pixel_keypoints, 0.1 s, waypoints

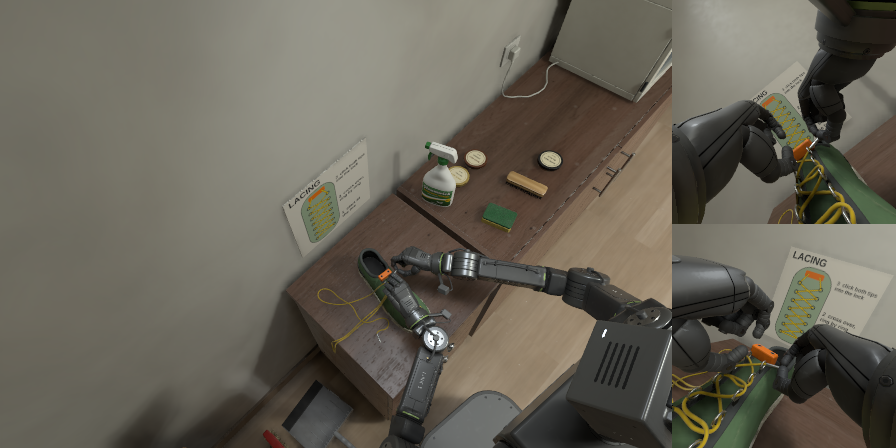R 173 133 1278, -54 46 71, -72 -68 -11, 0, tips 15 33 90, 16 45 91, 5 37 54, -9 35 49, -18 34 44. L 156 161 1239, -39 -31 87, 38 80 46, 5, tips 15 -27 90, 15 -52 91, 6 -37 62, -8 -34 55, -18 -33 50. Base. Camera 1295, -10 -50 -86

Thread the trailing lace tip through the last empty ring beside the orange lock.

R587540501562570501555561501t501504498i501498498m500500500r500500500l500500500 L577611493555585493553578496t500500500i500500500m500500500r500500500l500500500 B500500500
